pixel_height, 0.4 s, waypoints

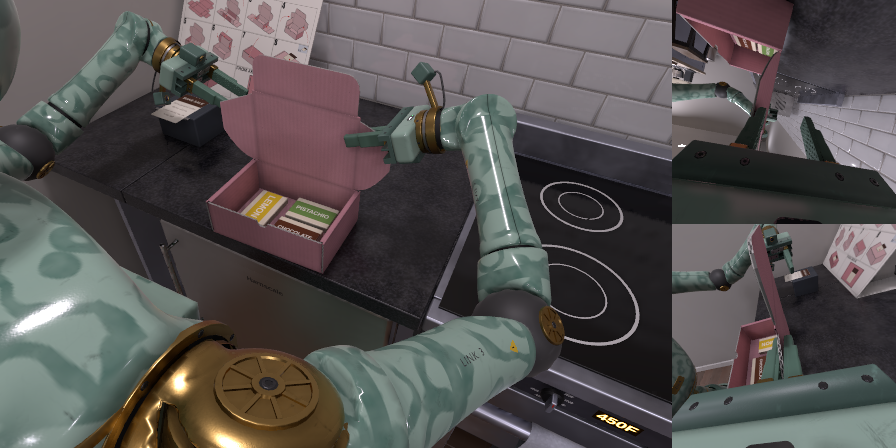R 41 371 604, -83 37 41, 45 4 89, 3. L -182 368 733, 86 38 -35, 35 5 93, 49. Base. Camera 548, 2 68 73, 100 -3 0

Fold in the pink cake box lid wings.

R353138176500501500501 L243107182500513500501 B500500500
